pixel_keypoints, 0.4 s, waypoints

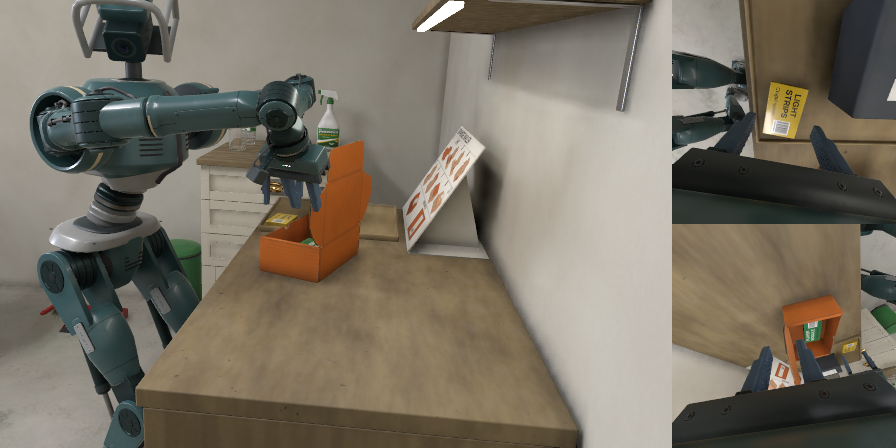R -56 -40 1066, 17 69 70, -91 -16 38, 34. L -141 -59 1540, -5 96 28, 96 13 -26, 77. Base. Camera 449, 5 -96 -28

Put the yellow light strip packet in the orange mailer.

R454389500 L447421506461491506430484505 B500500500
